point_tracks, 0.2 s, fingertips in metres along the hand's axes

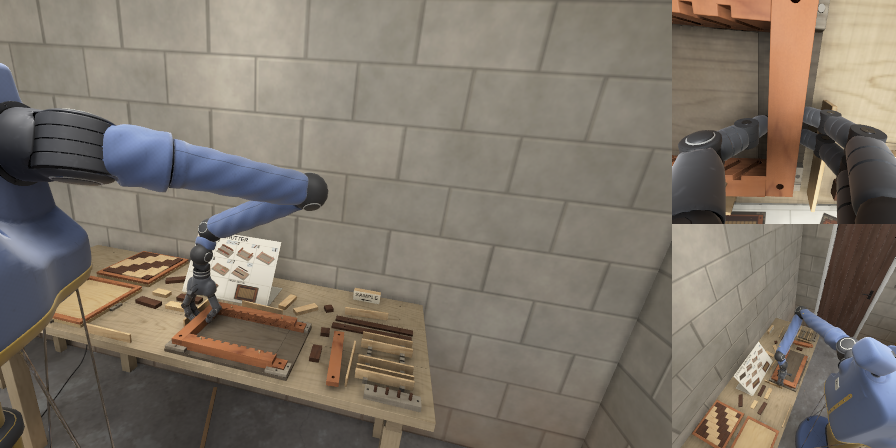R -521 360 1204, -12 95 30, -97 -17 15, 34, tips 0 -28 175, 15 28 177, -15 28 177. Base. Camera 790, 9 -95 -29
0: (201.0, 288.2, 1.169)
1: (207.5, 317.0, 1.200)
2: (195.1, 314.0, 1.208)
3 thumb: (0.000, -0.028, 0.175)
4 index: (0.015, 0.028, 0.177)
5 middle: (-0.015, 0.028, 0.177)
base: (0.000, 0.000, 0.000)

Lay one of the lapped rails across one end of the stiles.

0: (201.1, 288.1, 1.168)
1: (206.0, 316.5, 1.201)
2: (196.6, 314.3, 1.207)
3 thumb: (0.000, -0.026, 0.175)
4 index: (0.015, 0.026, 0.177)
5 middle: (-0.015, 0.026, 0.177)
